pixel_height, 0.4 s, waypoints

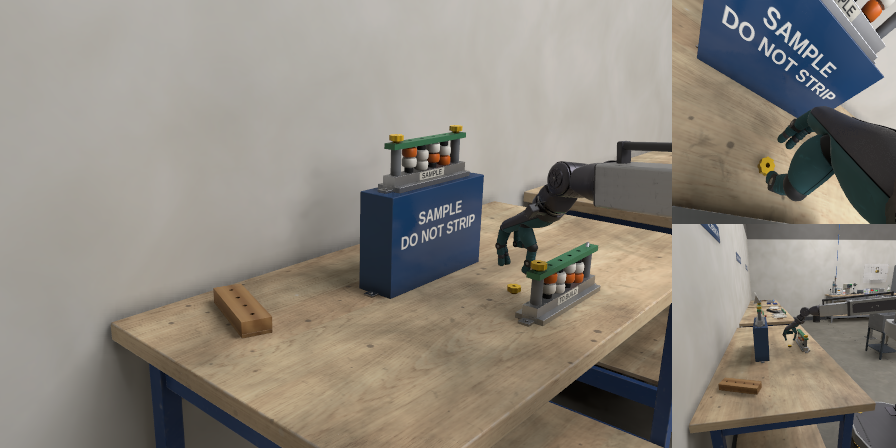R 381 456 1318, 0 100 1, -52 0 85, 44, tips 15 18 122, 24 77 123, 6 77 123, -9 31 78, -18 32 70. Base. Camera 526, 0 27 96, 100 0 0

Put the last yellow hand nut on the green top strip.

R514269053500482500501t500500500i500500500m500500500r500500500l500500501
